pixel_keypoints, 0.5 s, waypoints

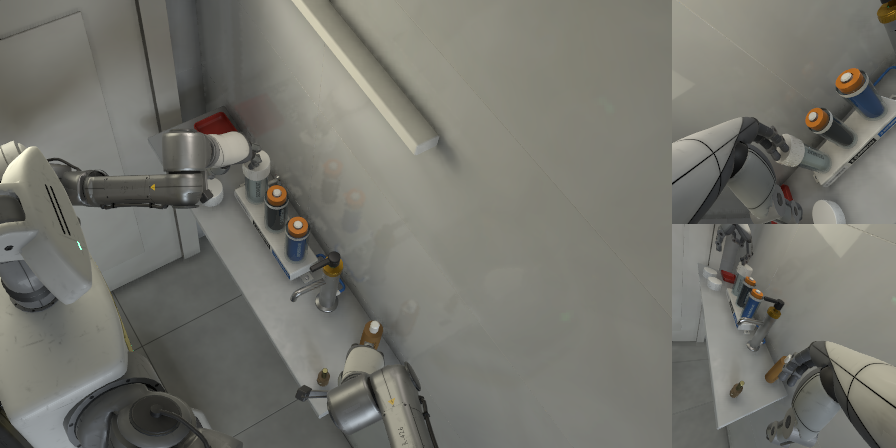R 29 292 1478, -9 50 86, 30 -81 50, 60, tips 12 13 134, 26 88 135, 7 89 135, -11 43 71. L -222 -117 1677, -22 24 95, -86 42 -30, 69, tips 12 -9 134, 28 -96 135, 7 -93 136, -11 -43 71. Base. Camera 1600, 8 -50 -86

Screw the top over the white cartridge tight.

R522698500508763499521701501t500500500m500500500r500500500 L402366515378407514413384513t500500500i497506501r500500500 B500500500
